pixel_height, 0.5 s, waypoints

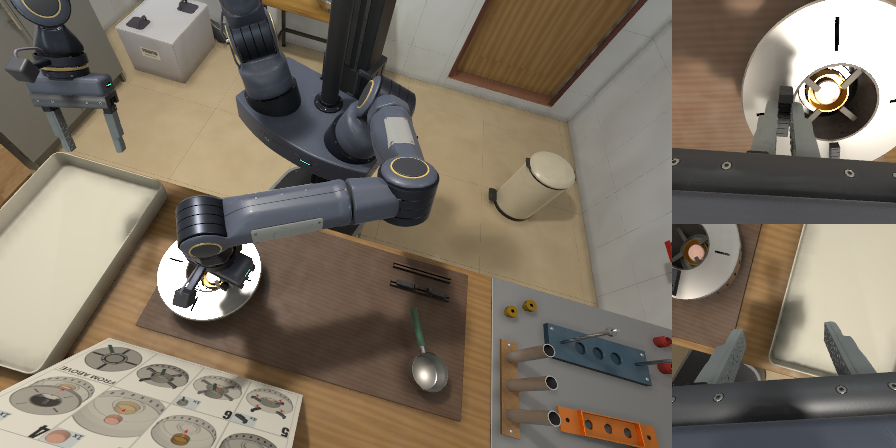R -386 506 417, 4 91 -42, -100 0 -9, 75. L -132 643 217, 0 100 1, -90 0 43, 11. Base. Camera 759, 12 87 48, 99 -13 0

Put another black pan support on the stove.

R093143254 L196283107499477501489 B500500500
